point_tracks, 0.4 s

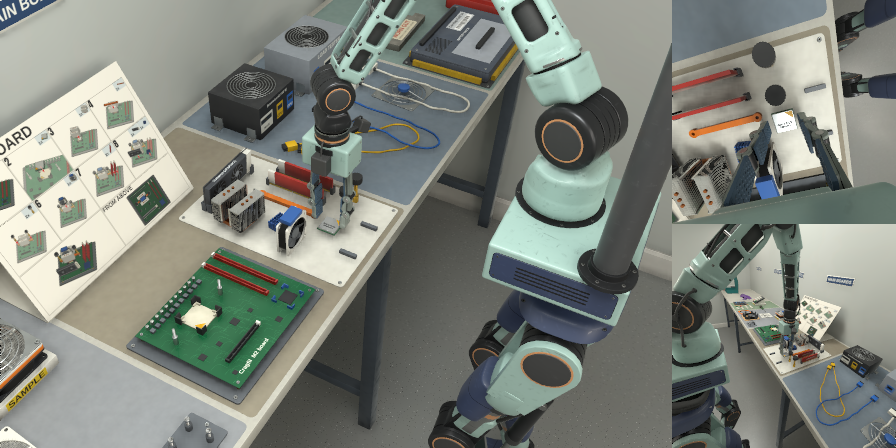R -10 -24 1438, -2 73 68, 88 34 -34, 48. Base. Camera 1008, 2 -73 -68
0: (330.7, 162.5, 1.357)
1: (314.8, 204.9, 1.450)
2: (345.3, 216.3, 1.427)
base: (0.000, 0.000, 0.000)

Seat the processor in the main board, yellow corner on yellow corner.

0: (330.2, 168.8, 1.365)
1: (314.4, 210.7, 1.458)
2: (344.8, 222.1, 1.435)
